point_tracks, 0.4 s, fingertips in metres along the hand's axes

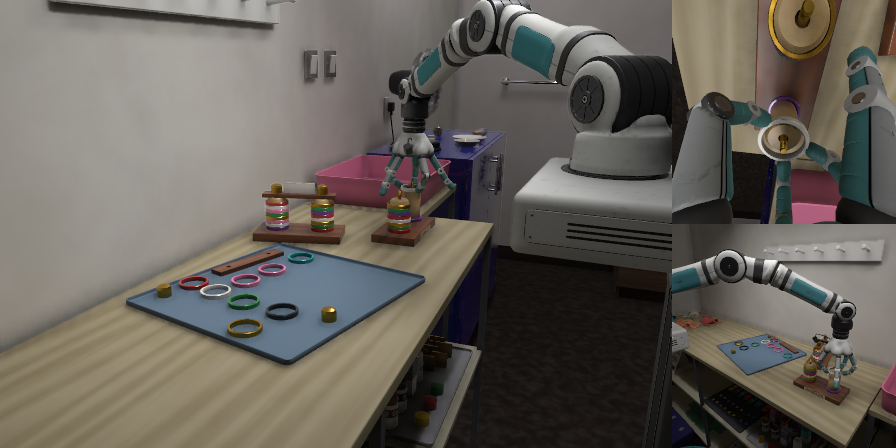R 201 -94 1593, 0 97 26, -36 -24 90, 54, tips 0 -36 138, 101 -33 139, 20 28 135, -20 28 135, -101 -33 139. Base. Camera 443, 0 -96 -27
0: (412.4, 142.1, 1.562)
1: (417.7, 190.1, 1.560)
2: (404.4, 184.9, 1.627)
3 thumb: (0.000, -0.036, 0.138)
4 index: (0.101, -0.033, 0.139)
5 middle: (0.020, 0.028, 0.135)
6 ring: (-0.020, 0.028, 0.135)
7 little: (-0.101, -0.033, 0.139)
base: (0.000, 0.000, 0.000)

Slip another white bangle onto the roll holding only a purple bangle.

0: (411.8, 162.8, 1.577)
1: (415.6, 209.8, 1.581)
2: (405.2, 205.0, 1.634)
3 thumb: (0.000, -0.032, 0.136)
5 middle: (0.019, 0.025, 0.134)
6 ring: (-0.018, 0.025, 0.134)
7 little: (-0.106, -0.034, 0.135)
